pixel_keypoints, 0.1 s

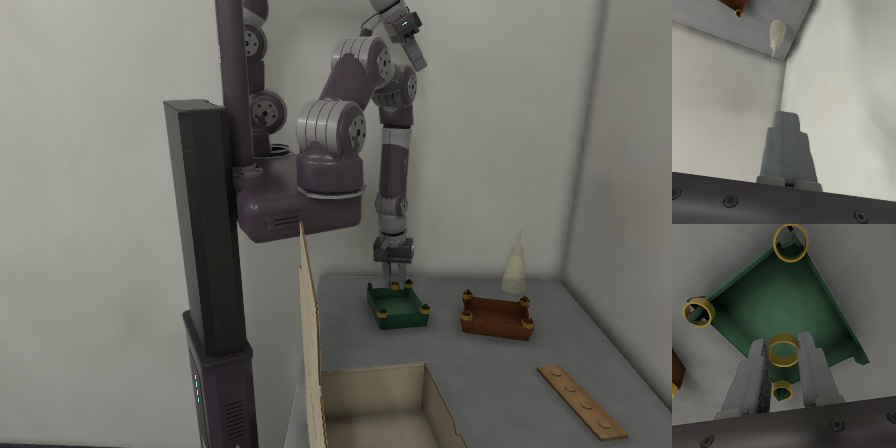R 154 152 1251, 9 90 43, -96 -4 28, 27. L 209 -397 1195, 52 78 35, -13 -33 93, 0. Base. Camera 658, -1 -94 -33

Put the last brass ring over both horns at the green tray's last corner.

R543518531548577535541576527 L559195500 B500500500
